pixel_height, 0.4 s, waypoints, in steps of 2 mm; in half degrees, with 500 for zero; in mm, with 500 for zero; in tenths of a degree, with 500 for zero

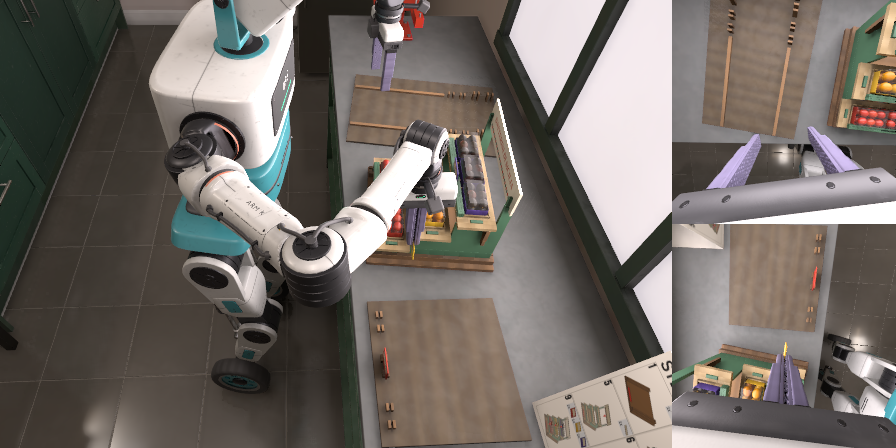R 188 797 588, 8 100 -1, -100 8 1, 3. L 149 787 1121, 0 100 1, 21 1 -98, 86. Base. Camera 1816, 3 79 61, 100 -4 0

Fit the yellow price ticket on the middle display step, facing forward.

R417177522501503495502 L379074515500500500500 B500500500
